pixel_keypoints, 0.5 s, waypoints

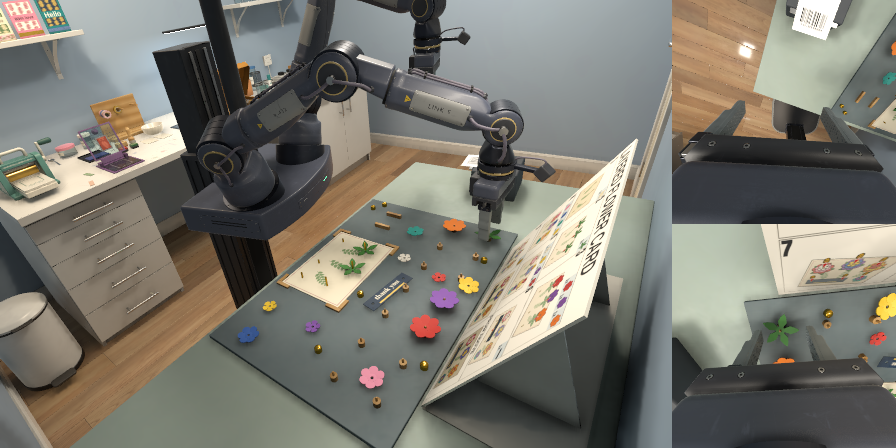R 326 4 805, 12 84 53, -61 49 -62, 62. L 247 -336 1025, 13 84 53, -36 54 -76, 110. Base. Camera 522, -13 -84 -53

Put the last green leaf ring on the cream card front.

R656435514658496513644524513 L590242500585324500594303500 B500500500
